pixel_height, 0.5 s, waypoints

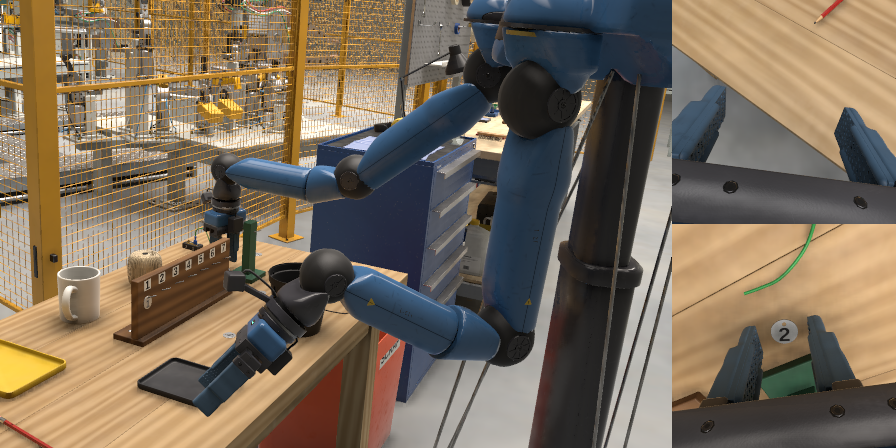R -226 607 1678, 0 100 1, 63 -1 77, 40. L -133 512 883, -66 71 -24, -10 24 97, 94. Base. Camera 635, 2 29 96, 100 -8 0

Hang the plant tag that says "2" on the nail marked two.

R223263013499502500494 L208390123 B500500500
